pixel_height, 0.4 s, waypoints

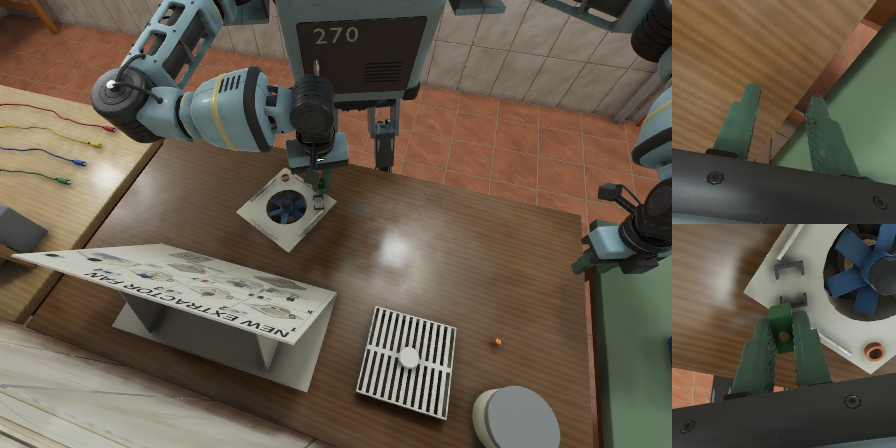R -52 569 424, -1 100 0, -98 -1 -18, 15. L 463 595 236, 0 100 0, 100 0 3, 36. Base. Camera 668, -3 87 49, 100 3 0

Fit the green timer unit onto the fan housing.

R316190104499507501485 L590266073
